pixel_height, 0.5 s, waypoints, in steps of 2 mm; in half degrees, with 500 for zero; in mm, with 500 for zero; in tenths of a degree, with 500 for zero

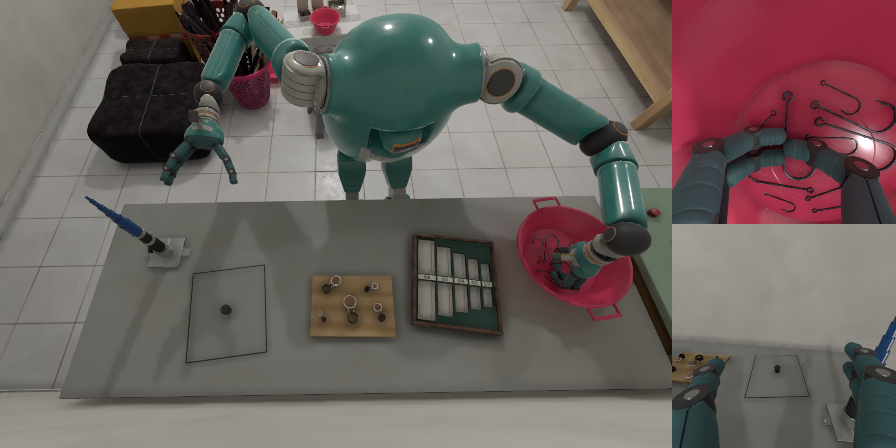R -323 582 403, 4 14 -99, -99 -12 -6, 126, tips 0 -75 146, 12 74 147, -12 74 147. L 605 821 241, 0 100 -2, 11 2 99, 0, tips 0 8 129, 12 -6 130, -12 -6 130. Base. Camera 1567, -1 90 44, 100 1 0

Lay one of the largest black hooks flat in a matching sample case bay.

R199177492i500500500m500500500 L560270384t500498498i500502499m500502499
